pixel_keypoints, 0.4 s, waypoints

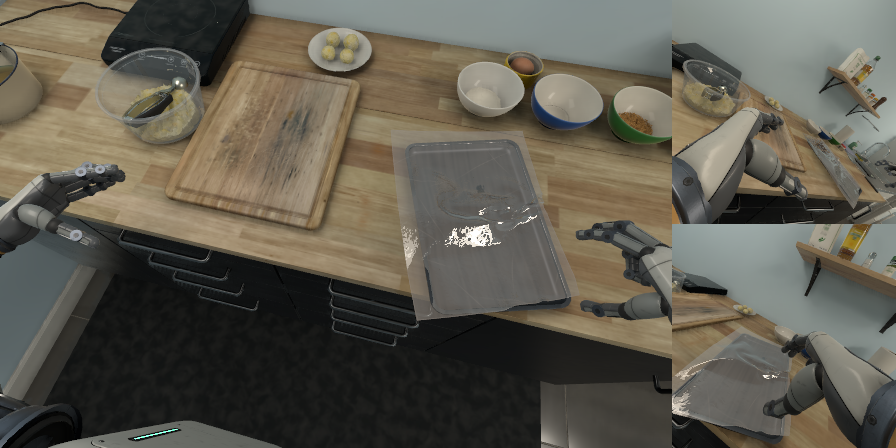R 354 64 482, -29 1 96, 1 -100 1, 84, tips 15 -3 124, 24 95 125, 6 96 125, -10 40 66, -21 39 60. L -359 -29 532, 98 11 15, -5 94 -33, 96, tips 15 12 123, 21 -106 124, 4 -106 125, -13 -107 122, -28 -104 102. Camera 1556, 0 -44 -90

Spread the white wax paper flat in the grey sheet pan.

done
